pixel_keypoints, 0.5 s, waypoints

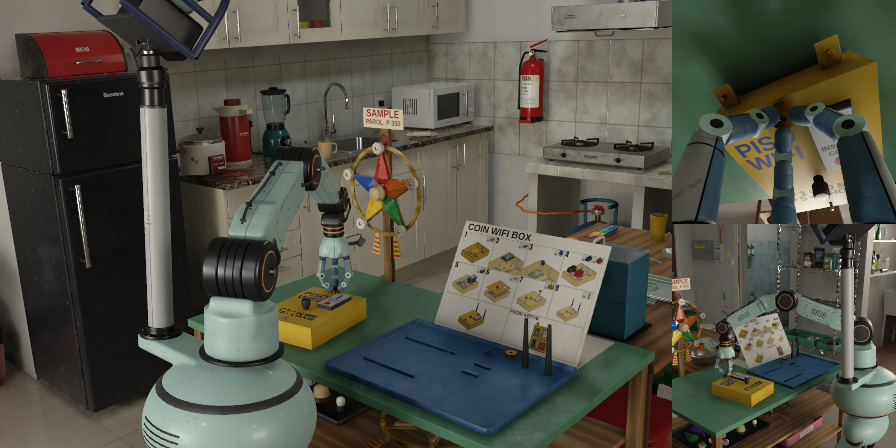R -2 175 2117, 3 97 26, 0 26 -97, 13, tips 0 -14 145, 13 7 145, -14 7 146. Base. Camera 804, -5 -96 -26

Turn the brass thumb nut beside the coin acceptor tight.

R497530500498588497498592503t500502499i493497496m507496495 B500500500
